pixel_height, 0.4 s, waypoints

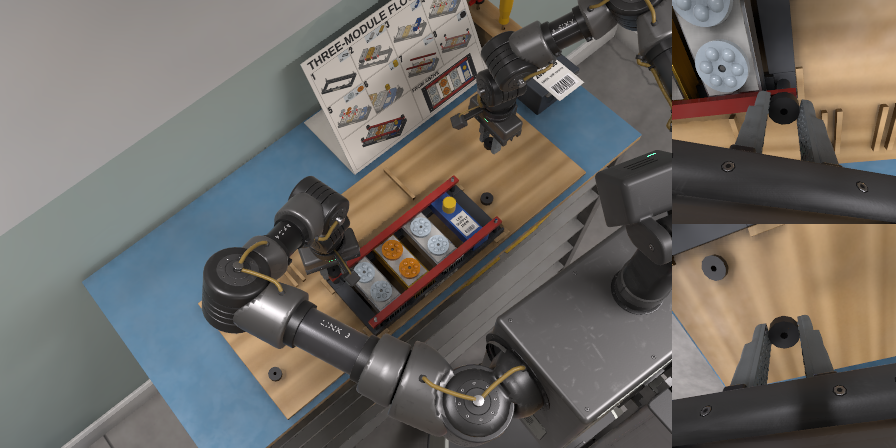R 212 1389 851, 0 100 0, -57 0 82, 27. L -126 1415 579, 0 100 0, -94 0 -33, 27. Base. Camera 1499, -8 90 43, 100 9 0

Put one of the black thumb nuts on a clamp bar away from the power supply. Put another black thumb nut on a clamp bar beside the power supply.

R458162108500415500475 L333269084500500500475 B500500500
